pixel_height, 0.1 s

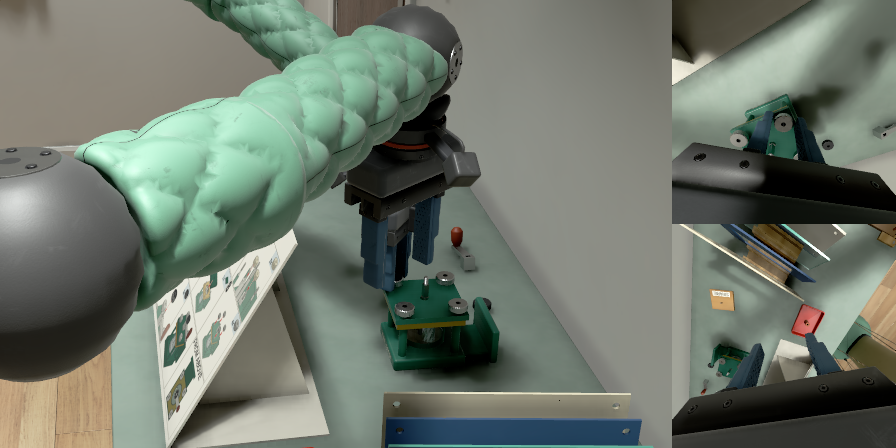R 73 532 938, 0 100 0, -72 0 -70, 58. L 93 747 1282, 0 100 0, 47 0 88, 31. Camera 845, 1 46 89, 100 -2 0

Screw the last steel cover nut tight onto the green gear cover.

R398261312 L392273098500444500500
